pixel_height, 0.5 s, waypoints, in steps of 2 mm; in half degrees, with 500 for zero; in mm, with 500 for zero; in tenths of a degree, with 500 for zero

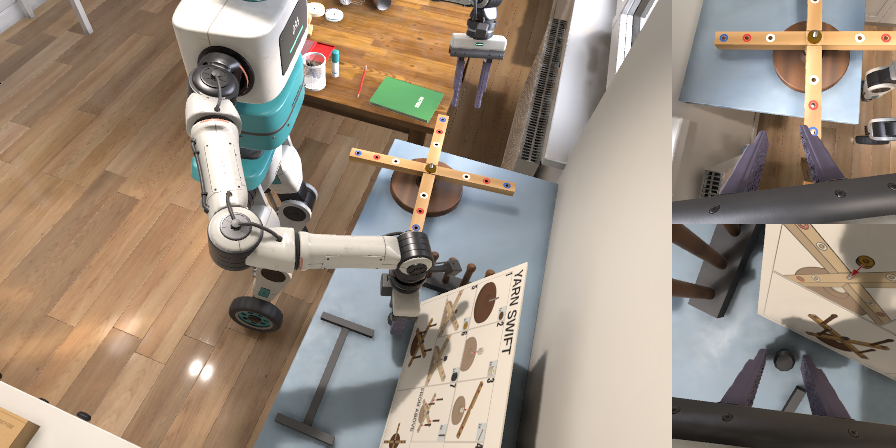R 137 956 440, -1 100 0, -4 0 -100, 51. L 351 836 998, -3 93 -36, -99 1 10, 48. Base. Camera 1810, 1 81 58, 100 -1 0

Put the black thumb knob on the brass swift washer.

R394318422500501498501 L466101487 B500500500
